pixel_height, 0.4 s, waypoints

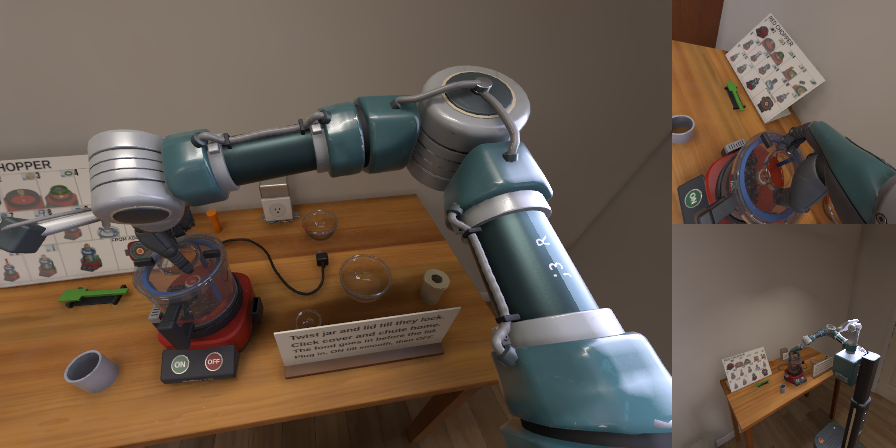R -269 329 286, -1 100 1, -64 -1 77, 52, tips 4 12 124, 26 77 125, 7 82 125, -10 43 56, -22 42 50. Base. Camera 557, 0 67 74, 100 0 0

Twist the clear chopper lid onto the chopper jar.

R174258224499504499485t525560473i495469490m498467488r500500500l500500500 B500500500
